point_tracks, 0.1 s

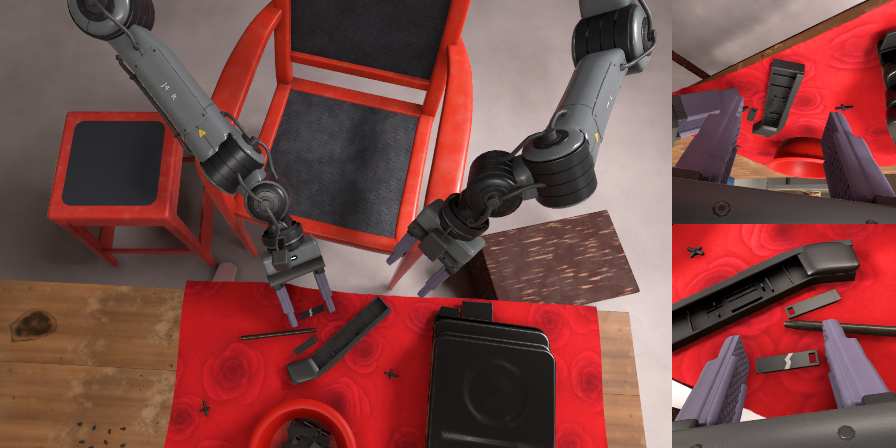R -43 148 846, 31 91 28, -93 35 -13, 57. L 119 76 784, -43 62 66, 67 71 -23, 60. Base. Camera 871, 1 -31 -95
0: (286.3, 246.5, 0.813)
1: (330.5, 301.1, 0.851)
2: (288.6, 317.8, 0.841)
10: (454.7, 224.4, 0.704)
11: (428.3, 289.7, 0.774)
12: (392.8, 253.1, 0.793)
base: (0.000, 0.000, 0.000)

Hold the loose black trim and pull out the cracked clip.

0: (286.4, 246.5, 0.813)
1: (330.6, 301.1, 0.851)
2: (288.6, 317.8, 0.841)
10: (454.5, 224.4, 0.704)
11: (428.3, 289.6, 0.775)
12: (392.7, 253.1, 0.793)
